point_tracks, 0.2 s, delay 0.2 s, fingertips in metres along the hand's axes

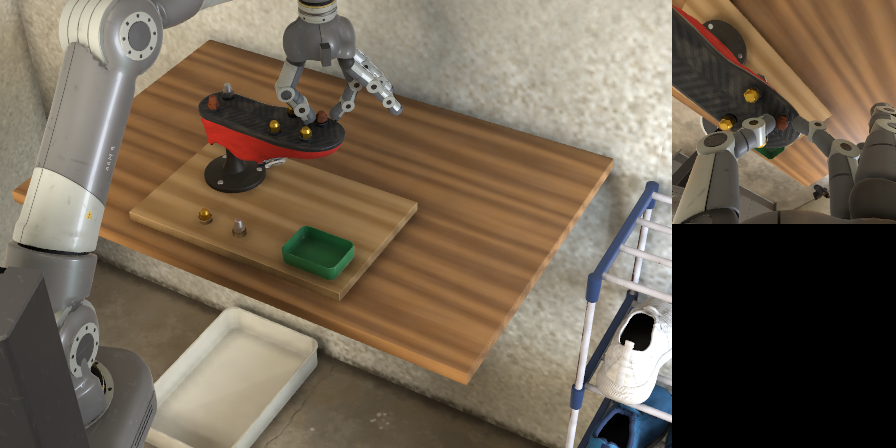R -22 -186 1822, 3 77 64, 98 -15 13, 22, tips 0 -24 175, 30 115 165, 0 22 178, -30 116 165. Camera 1211, -3 -77 -64
0: (318.4, 44.5, 1.745)
1: (308.7, 110.5, 1.819)
2: (334.3, 107.0, 1.825)
3 thumb: (0.000, -0.024, 0.175)
4 index: (0.030, 0.115, 0.165)
5 middle: (0.000, 0.022, 0.178)
6 ring: (-0.030, 0.116, 0.165)

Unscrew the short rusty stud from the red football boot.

0: (318.0, 45.0, 1.744)
1: (310.3, 104.9, 1.831)
2: (331.9, 113.6, 1.810)
4 index: (0.030, 0.124, 0.157)
5 middle: (0.000, 0.023, 0.178)
6 ring: (-0.030, 0.124, 0.158)
